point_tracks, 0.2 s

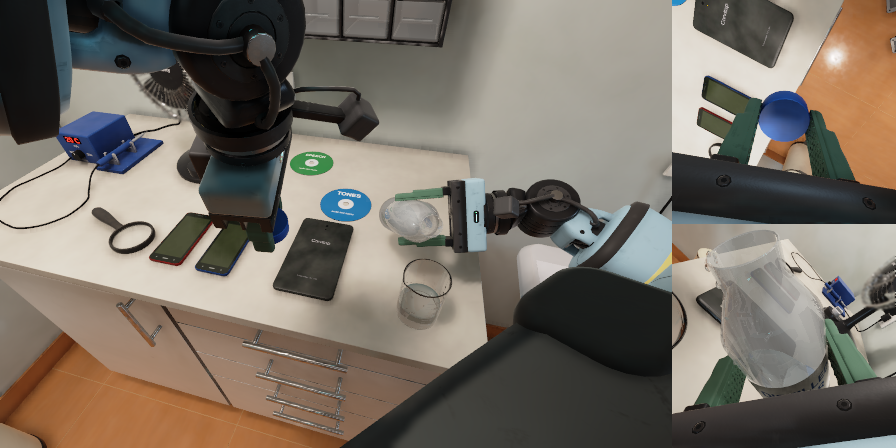R 112 -8 520, -97 7 22, -10 -98 -15, 62. L -74 -2 341, -6 54 84, -6 84 -54, 40. Camera 471, 0 -73 -69
0: (481.1, 212.8, 0.494)
1: (404.7, 242.5, 0.526)
2: (401.3, 193.5, 0.514)
10: (247.6, 136.3, 0.240)
11: (261.9, 245.7, 0.325)
12: (271.8, 199.2, 0.358)

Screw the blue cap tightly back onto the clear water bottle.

0: (477.0, 206.4, 0.487)
1: (401.2, 238.8, 0.513)
2: (395.6, 193.1, 0.513)
10: (247.6, 136.4, 0.240)
11: (265.4, 229.6, 0.336)
12: (268.8, 213.4, 0.347)
